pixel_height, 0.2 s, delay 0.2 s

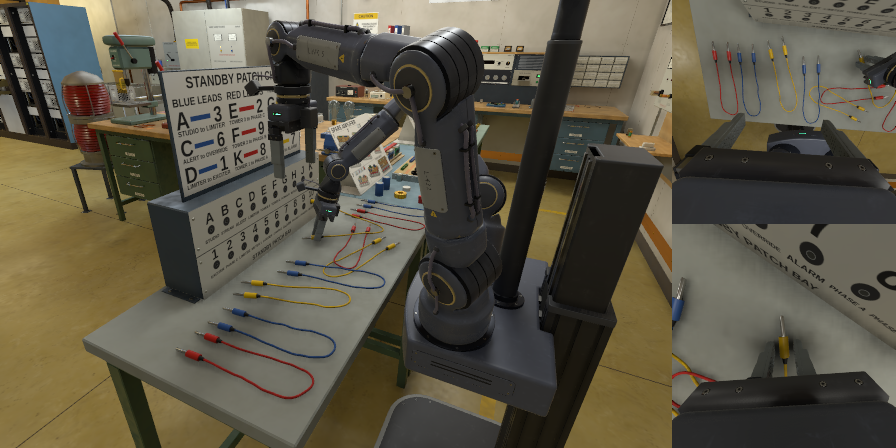R -58 527 1036, -27 96 -5, -21 -1 98, 26. L -81 211 733, 0 100 0, 44 0 90, 110. Base. Camera 544, 0 43 90, 100 -1 0

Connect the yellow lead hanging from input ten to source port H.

R316234017500501500474 L295163333 B500500500
